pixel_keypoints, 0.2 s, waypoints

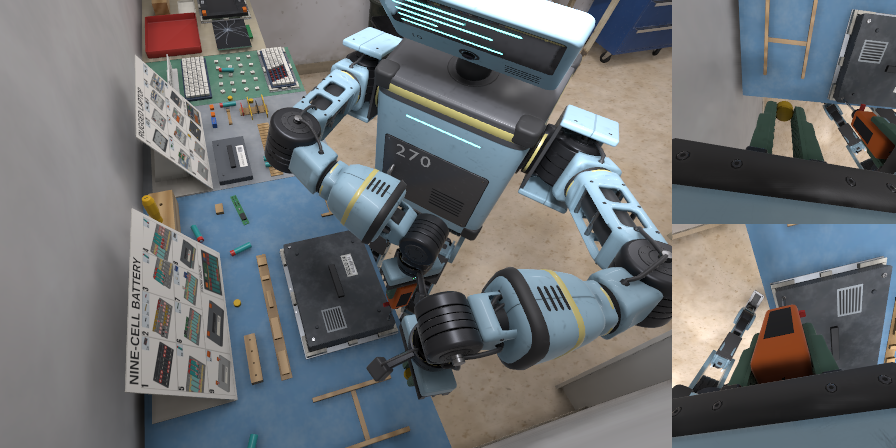R 145 147 848, -6 57 82, -95 21 -21, 42. L 129 252 647, -5 59 81, -16 -80 57, 18. Base. Camera 988, 5 -59 -81

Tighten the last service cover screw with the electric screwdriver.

R574561512572596509552604512 L592686498572711490576729507 B500500500
